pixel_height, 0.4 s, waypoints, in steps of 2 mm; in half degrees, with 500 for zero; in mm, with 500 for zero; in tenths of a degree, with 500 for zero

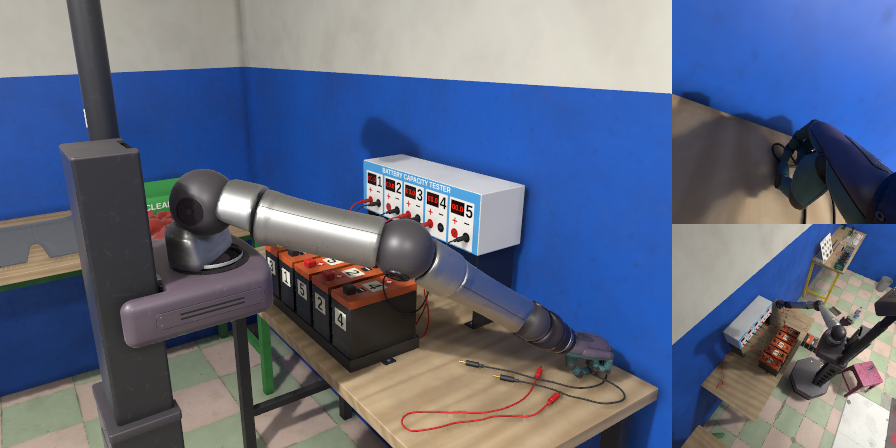R 528 682 999, 29 95 10, 94 -31 15, 0, tips 17 39 107, 19 51 108, 7 45 63, -10 43 56, -22 42 51. Base. Camera 1502, -1 32 95, 100 2 0

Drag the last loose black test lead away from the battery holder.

R591373410500500500506t500491500i499513499m499499509r500498506l500498507 B500500500
